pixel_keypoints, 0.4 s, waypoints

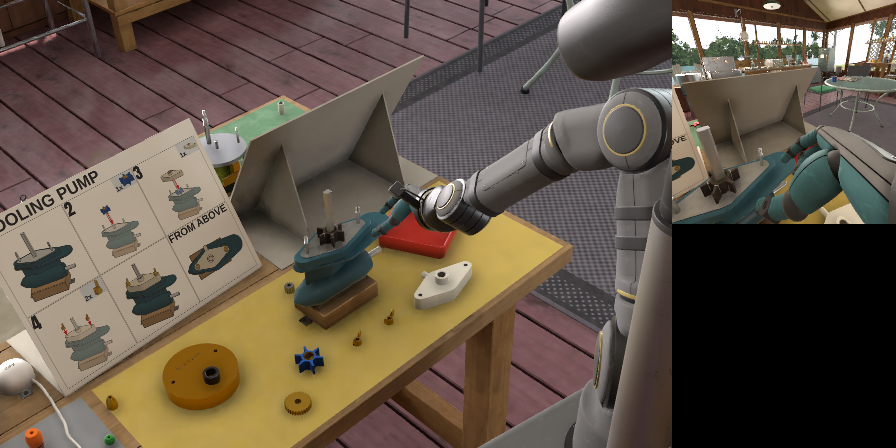R 73 -6 1377, -66 47 59, 26 -59 76, 31, tips 12 10 104, 13 69 105, 5 37 62. Base. Camera 1013, -6 -80 -60

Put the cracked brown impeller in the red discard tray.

R573424480517496483528466486t500500500i500500500m500500499 B500500500
